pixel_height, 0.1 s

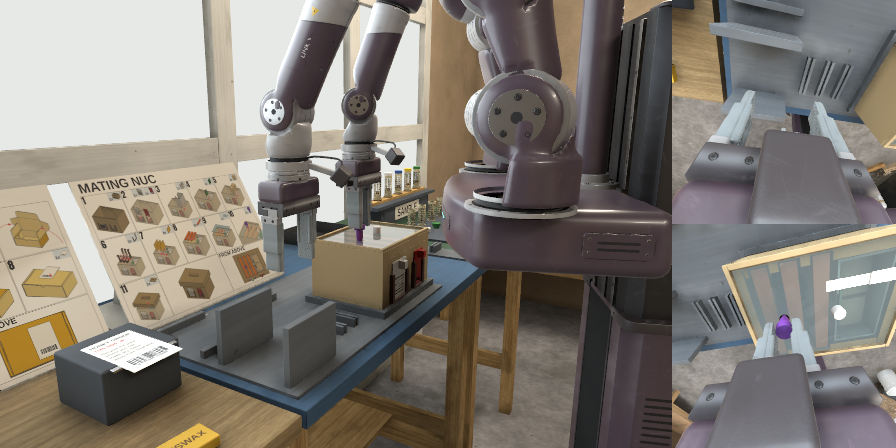R 45 213 1002, 1 100 0, 54 0 84, 21. L -72 223 784, 0 100 1, 54 0 84, 70. Base. Camera 379, 0 21 98, 100 1 0

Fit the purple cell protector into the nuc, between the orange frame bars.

R358228150500500500479 L290256156 B500500500
